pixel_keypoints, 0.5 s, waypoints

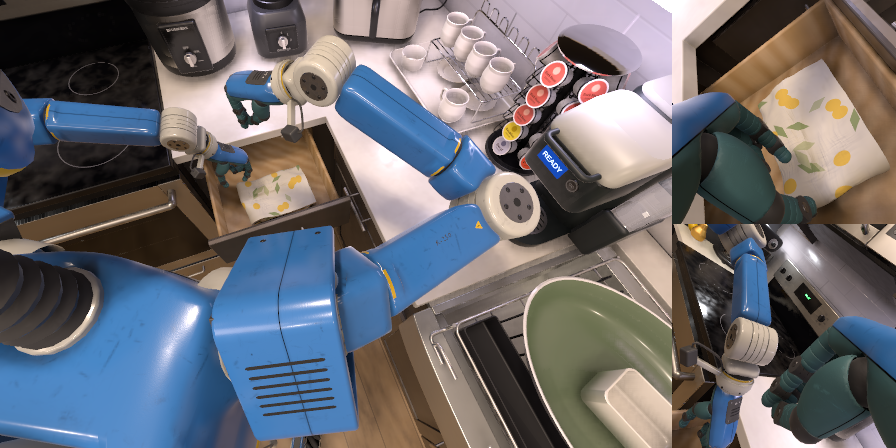R -172 -197 587, -31 29 90, -86 -49 -14, 0, tips 9 42 121, 21 46 124, 4 51 127. L -279 -121 850, -20 55 81, -80 38 -45, 24, tips 15 -20 124, 15 -74 126, 6 -43 74. Base. Camera 1609, 0 -44 -90

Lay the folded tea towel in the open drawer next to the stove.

R413278500t499500500i501501500m501497499 L400389496394440495412433499t500500500i500499500m500500500 B507493521
